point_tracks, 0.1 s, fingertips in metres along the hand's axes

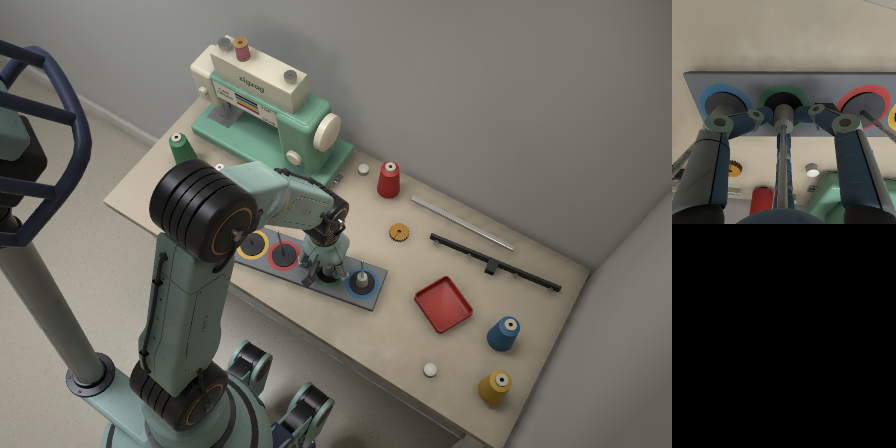R -17 88 1282, 3 46 89, -63 -68 38, 30, tips 0 -23 146, 20 11 146, -20 11 146. Base. Camera 1230, -3 -46 -89
0: (324.5, 239.7, 1.176)
1: (334.4, 272.2, 1.273)
2: (320.0, 255.7, 1.292)
3 thumb: (0.000, -0.023, 0.146)
4 index: (0.020, 0.011, 0.146)
5 middle: (-0.020, 0.011, 0.146)
base: (0.000, 0.000, 0.000)

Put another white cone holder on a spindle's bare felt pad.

0: (324.3, 238.1, 1.169)
1: (334.7, 271.3, 1.266)
2: (319.4, 253.8, 1.286)
3 thumb: (0.000, -0.025, 0.146)
4 index: (0.022, 0.012, 0.146)
5 middle: (-0.021, 0.012, 0.147)
